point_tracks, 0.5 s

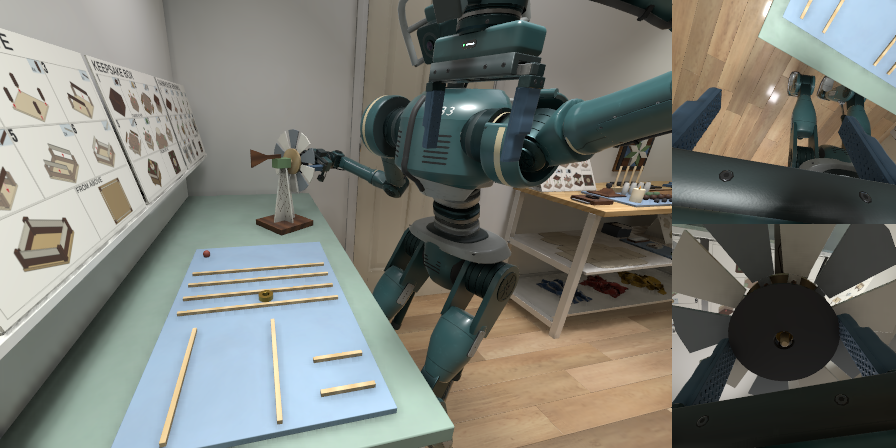R -136 -246 1201, -67 19 -72, 65 62 -44, 94. L 162 -99 384, -4 94 35, -48 -32 81, 110. Base. Camera 1209, 4 -94 -34
0: (321.7, 158.8, 1.288)
1: (291.6, 152.4, 1.227)
2: (309.2, 167.9, 1.176)
10: (484.9, 32.5, 0.343)
11: (427.0, 138.2, 0.437)
12: (514.9, 150.0, 0.331)
base: (0.000, 0.000, 0.000)

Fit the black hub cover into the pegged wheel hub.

0: (320.3, 158.8, 1.282)
1: (290.6, 153.0, 1.219)
2: (306.8, 167.3, 1.172)
10: (485.0, 32.6, 0.342)
11: (427.0, 138.3, 0.437)
12: (514.9, 150.2, 0.331)
